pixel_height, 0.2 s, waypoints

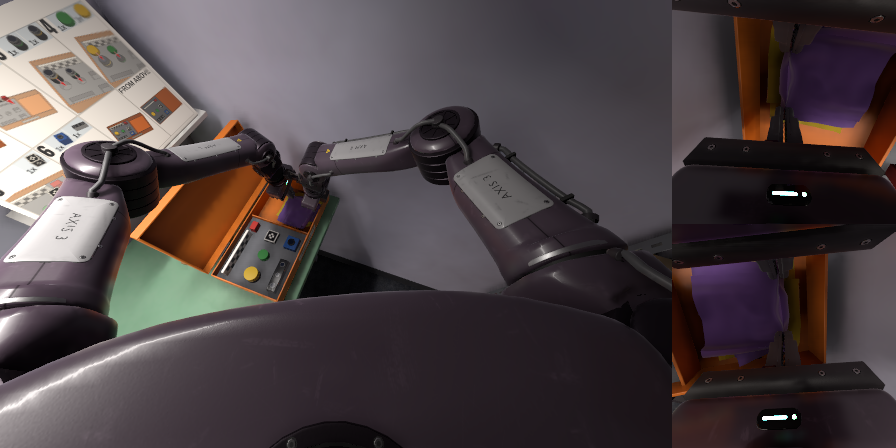R -79 675 450, -11 96 27, 33 -22 92, 2. L -164 677 481, 14 97 18, -34 22 -92, 2. Base. Head -6 62. Camera 714, 0 88 47, 100 0 0

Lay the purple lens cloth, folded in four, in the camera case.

R314200035502501499499 L291193034502500500501
